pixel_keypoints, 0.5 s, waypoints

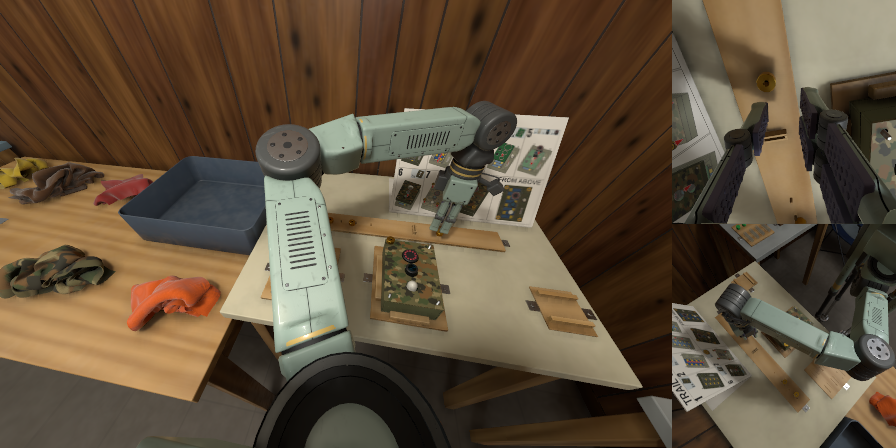R 275 -7 587, -1 71 71, -35 66 -67, 27. Base. Camera 489, 0 -70 -71

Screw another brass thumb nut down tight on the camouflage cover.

R624445540605490536608508535 B500500500
